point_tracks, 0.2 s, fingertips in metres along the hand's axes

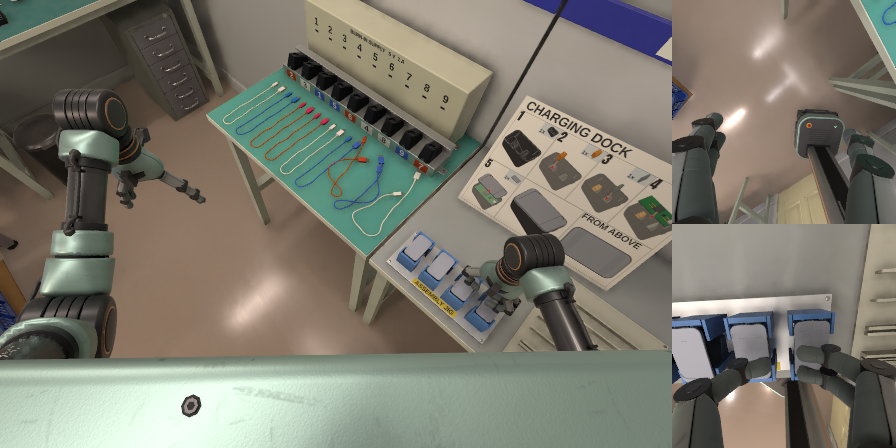R 343 165 778, 1 48 88, 71 61 -35, 24, tips 0 -21 130, 12 20 131, -12 20 131. L -367 -55 706, 0 48 88, 100 -1 1, 126, tips 0 75 145, 12 -74 147, -12 -74 147. Base. Camera 1645, 0 -47 -88
0: (503.1, 276.1, 0.673)
1: (473.1, 287.1, 0.786)
2: (489.2, 299.9, 0.770)
3 thumb: (0.000, -0.021, 0.130)
4 index: (0.012, 0.020, 0.131)
5 middle: (-0.012, 0.020, 0.131)
10: (132.6, 161.3, 0.600)
11: (197.2, 196.9, 0.706)
12: (128.4, 197.8, 0.705)
13 thumb: (0.000, 0.075, 0.145)
14 index: (0.012, -0.074, 0.147)
15 middle: (-0.012, -0.074, 0.147)
base: (0.000, 0.000, 0.000)

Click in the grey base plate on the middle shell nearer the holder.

0: (488.8, 266.0, 0.687)
1: (461.5, 278.7, 0.800)
2: (477.1, 291.1, 0.784)
10: (132.5, 161.3, 0.601)
11: (197.1, 196.9, 0.707)
12: (128.4, 197.7, 0.706)
